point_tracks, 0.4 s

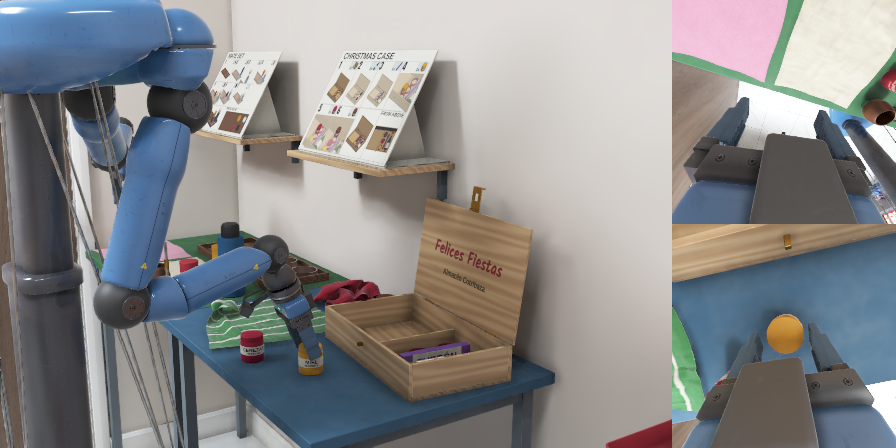R -61 256 1662, 32 88 34, 41 20 -89, 67. L -646 -67 2433, 1 98 21, 62 16 -77, 94. Base. Camera 662, -1 -98 -21
0: (286.7, 296.4, 1.621)
1: (298.3, 338.5, 1.701)
2: (314.1, 352.4, 1.623)
10: (121.8, 162.3, 2.407)
11: (132.2, 203.9, 2.389)
12: (116.8, 198.7, 2.476)
base: (0.000, 0.000, 0.000)

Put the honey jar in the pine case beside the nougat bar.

0: (286.7, 296.1, 1.620)
1: (300.8, 340.4, 1.687)
2: (311.4, 349.7, 1.635)
10: (121.9, 162.4, 2.407)
11: (132.3, 203.9, 2.389)
12: (117.0, 198.7, 2.477)
